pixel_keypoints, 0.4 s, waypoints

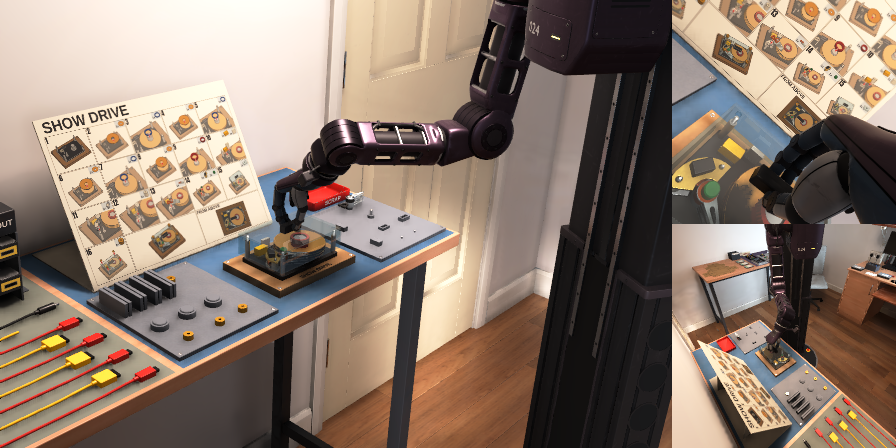R -82 -1 1604, -6 91 41, -75 -31 58, 10, tips 12 27 104, 19 50 105, 6 50 105, -9 36 47, -18 35 42. Base. Camera 754, 6 -91 -41

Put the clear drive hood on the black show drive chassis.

R458411502459506504451501500t501510497i499495499m499494497r500499500l500500500 B500500500
